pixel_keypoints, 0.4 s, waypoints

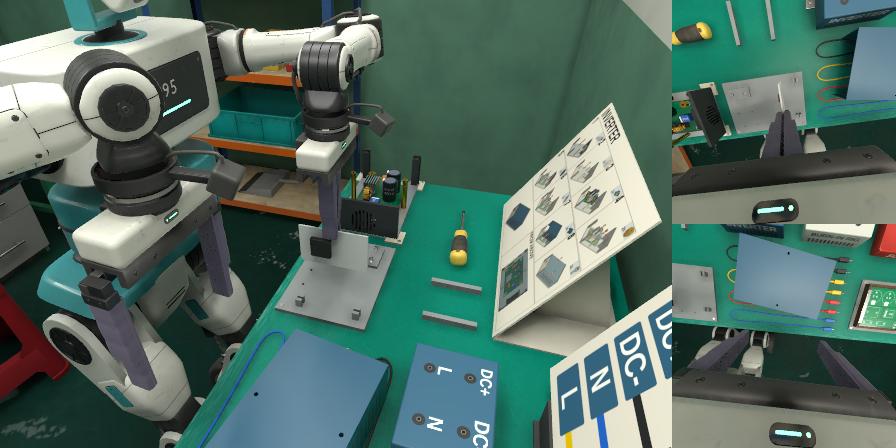R -165 113 497, 3 82 57, -37 54 -76, 128. L -7 9 734, 3 83 56, -33 54 -78, 2. Base. Camera 579, -3 -82 -57

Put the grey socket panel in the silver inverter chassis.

R323521501388587501303729501 L519339639518435632521429624
